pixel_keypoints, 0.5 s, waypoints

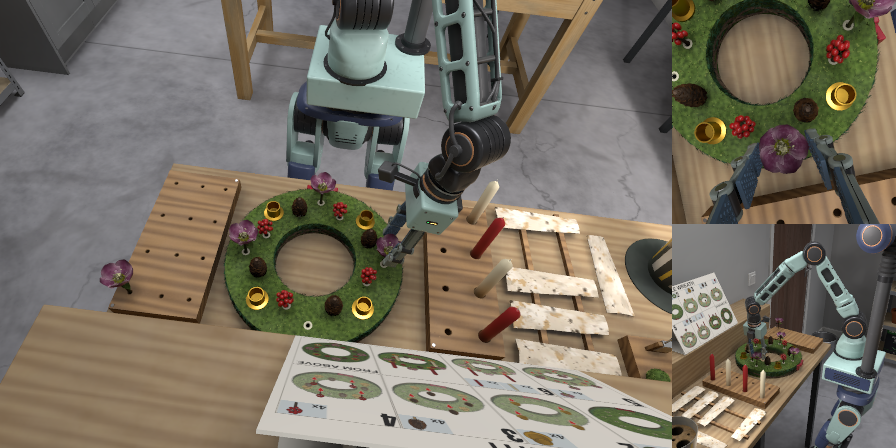R 108 38 746, -28 52 81, 7 -83 55, 54. Base. Camera 716, 7 -55 -83

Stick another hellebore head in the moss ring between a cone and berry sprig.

R583478503555560496555499509
